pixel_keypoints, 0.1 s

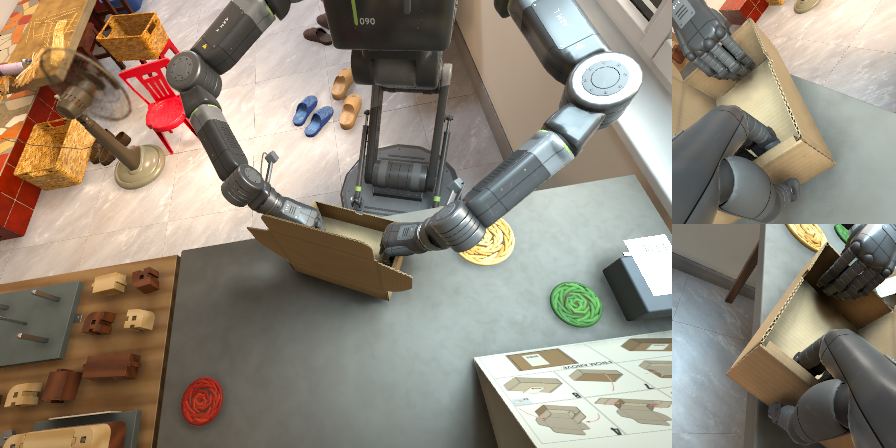R -64 15 902, 17 46 87, 94 18 -28, 4, tips 14 38 124, 19 57 125, 5 57 124, -12 56 122, -28 55 109. L 156 59 827, 18 46 87, 93 22 -30, 5, tips 15 -38 123, 20 -57 124, 5 -58 124, -12 -59 121, -27 -61 109. Base. Camera 802, -17 -46 -87

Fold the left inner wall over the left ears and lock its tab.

R461469504471504501477506504t499515495i500489496m500498499r500498500l500499500 L565489512569526513561524509t503489496i500507497m500503499r500501500l500500500 B500500500
